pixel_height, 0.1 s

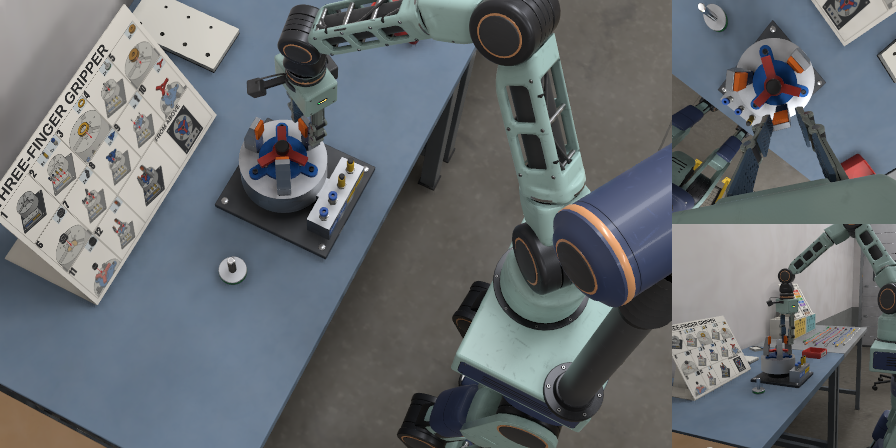R -33 1678 900, 0 100 1, -54 -1 84, 42. Base. Camera 1849, 1 92 39, 100 -1 0

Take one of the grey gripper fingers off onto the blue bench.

R306123171500500499460 B500500500
